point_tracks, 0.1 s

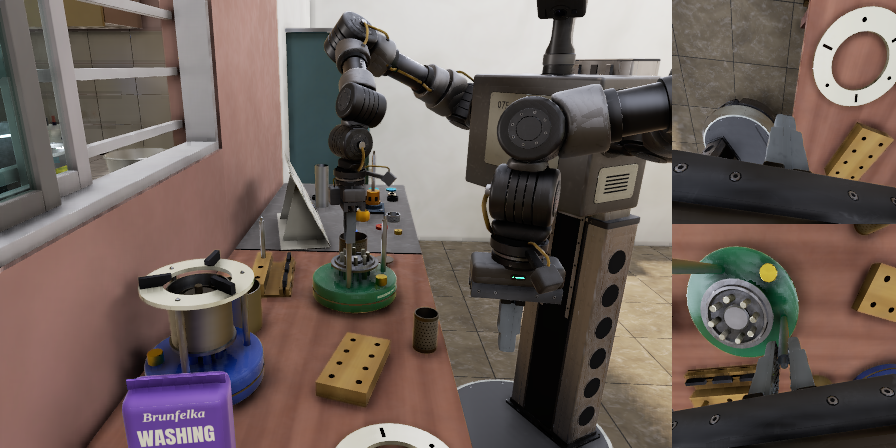R 30 27 1068, 0 95 31, 15 31 -94, 12. L 235 161 662, 0 95 32, -98 -6 19, 0. Base. Camera 542, 0 -95 -31
0: (348.9, 182.5, 1.031)
1: (347.2, 232.8, 1.083)
2: (349.8, 237.6, 1.053)
10: (515.6, 259.3, 0.624)
11: (498.1, 339.0, 0.664)
12: (513.2, 340.5, 0.660)
base: (0.000, 0.000, 0.000)

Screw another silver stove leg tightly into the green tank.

0: (349.0, 182.5, 1.031)
1: (349.0, 232.9, 1.082)
2: (348.1, 237.5, 1.054)
10: (515.7, 259.4, 0.624)
11: (498.2, 339.1, 0.664)
12: (513.4, 340.6, 0.660)
